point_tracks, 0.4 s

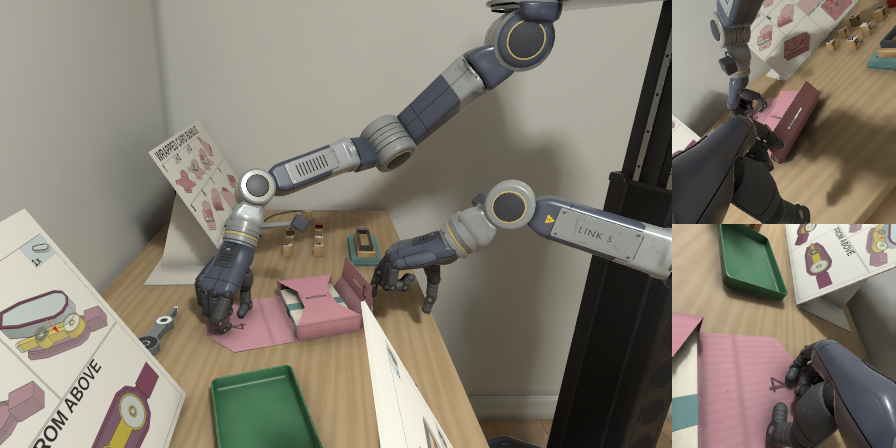R -173 172 768, -2 94 35, -34 32 -88, 15, tips 17 26 106, 17 68 107, 6 43 75, -10 40 67, -22 39 60. L 107 123 756, -18 90 39, 94 27 -19, 53, tips 15 0 125, 15 -92 126, 6 -44 74, -10 -40 66, -21 -39 59. Base. Camera 430, 2 -94 -35
0: (228.7, 260.3, 0.726)
1: (238.4, 319.3, 0.783)
2: (227.3, 329.8, 0.753)
3: (0.017, 0.026, 0.106)
4: (0.017, 0.068, 0.107)
5: (0.006, 0.043, 0.075)
6: (-0.010, 0.040, 0.067)
7: (-0.022, 0.039, 0.060)
10: (416.9, 232.0, 0.710)
11: (420.1, 302.9, 0.749)
12: (378.0, 289.7, 0.763)
13: (0.015, 0.000, 0.125)
14: (0.015, -0.092, 0.126)
15: (0.006, -0.044, 0.074)
16: (-0.010, -0.040, 0.066)
17: (-0.021, -0.039, 0.059)
base: (0.000, 0.000, 0.000)

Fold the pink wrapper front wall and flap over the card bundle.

0: (229.6, 262.5, 0.727)
1: (239.8, 320.7, 0.786)
2: (228.5, 331.9, 0.754)
3: (0.017, 0.027, 0.107)
4: (0.016, 0.070, 0.109)
6: (-0.010, 0.041, 0.066)
7: (-0.021, 0.039, 0.060)
10: (394.9, 235.0, 0.697)
11: (399.5, 307.0, 0.737)
12: (356.5, 293.3, 0.751)
14: (0.016, -0.094, 0.125)
17: (-0.021, -0.040, 0.059)
